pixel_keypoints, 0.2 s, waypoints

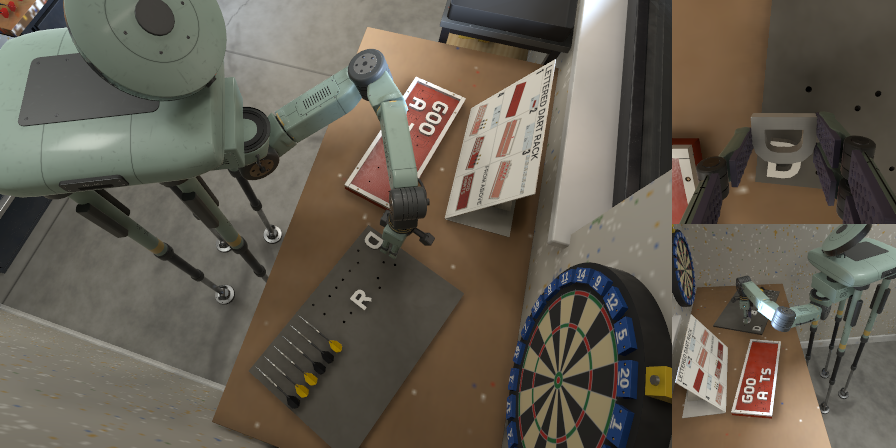R 157 49 1049, 3 37 93, -53 80 -30, 49. Base. Camera 1096, -3 -37 -93

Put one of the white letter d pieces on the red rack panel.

R570465518565479515560506517 B500500500
